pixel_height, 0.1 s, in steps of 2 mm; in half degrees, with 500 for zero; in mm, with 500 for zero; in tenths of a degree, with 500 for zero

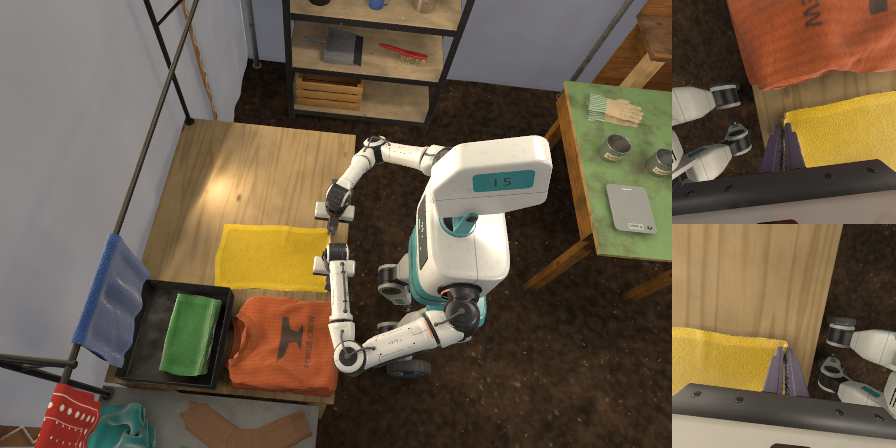R 65 1469 720, -3 100 0, 100 3 -9, 5. L 63 1468 522, -3 100 1, -100 -3 9, 5. Base. Camera 2304, 5 89 45, 100 -6 0

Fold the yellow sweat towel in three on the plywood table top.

R329228426500500496501 L329280426499499496501 B500500500
